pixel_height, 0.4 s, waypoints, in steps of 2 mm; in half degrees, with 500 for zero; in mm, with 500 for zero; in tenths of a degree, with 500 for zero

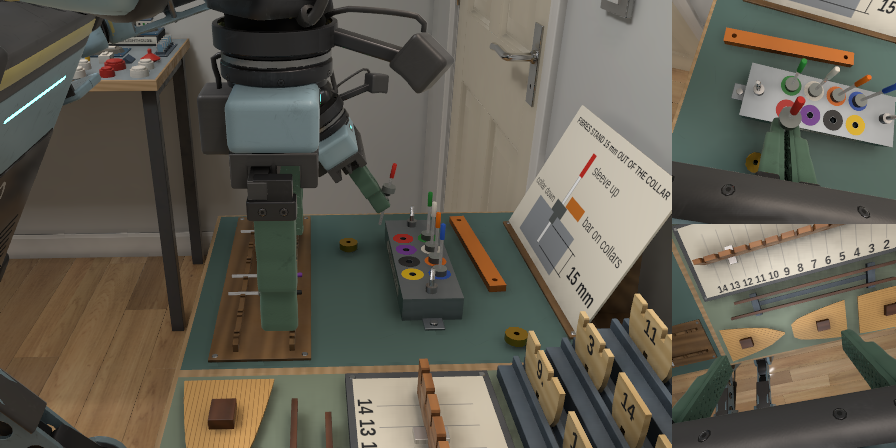R -34 218 389, 0 100 0, 2 0 -100, 110. L 58 377 833, 55 83 2, 4 0 -100, 3. Base. Camera 1303, 0 44 90, 100 0 0

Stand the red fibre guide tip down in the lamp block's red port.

R284258543 L398211456501500481498 B500500500
